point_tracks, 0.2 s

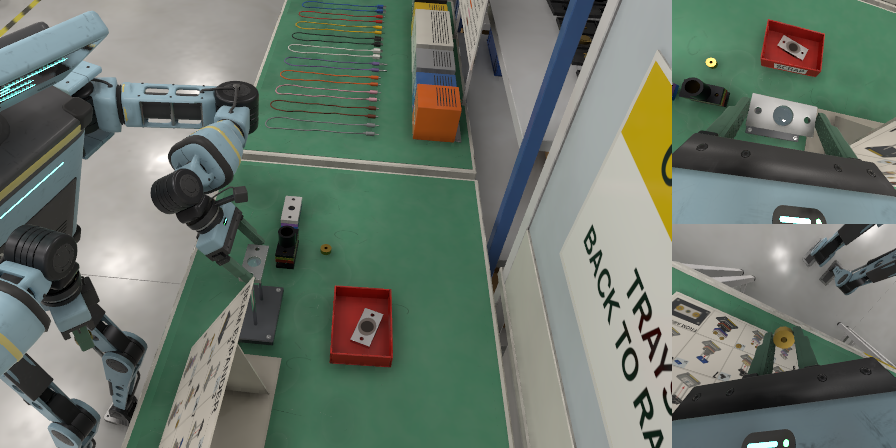R -426 188 941, -4 71 70, -57 -60 57, 27. L -166 69 1119, 58 61 54, -9 70 -71, 91. Base. Camera 1041, 4 -71 -71
0: (59.8, 290.0, 0.856)
1: (86.1, 344.5, 0.927)
2: (77.5, 324.8, 0.954)
10: (210.2, 220.7, 1.055)
11: (246.5, 279.0, 1.080)
12: (257.2, 237.6, 1.158)
base: (0.000, 0.000, 0.000)

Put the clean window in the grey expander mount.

0: (59.9, 289.7, 0.856)
1: (85.6, 343.1, 0.929)
2: (78.0, 325.7, 0.952)
10: (210.1, 223.5, 1.060)
11: (246.7, 279.3, 1.089)
12: (256.4, 242.0, 1.160)
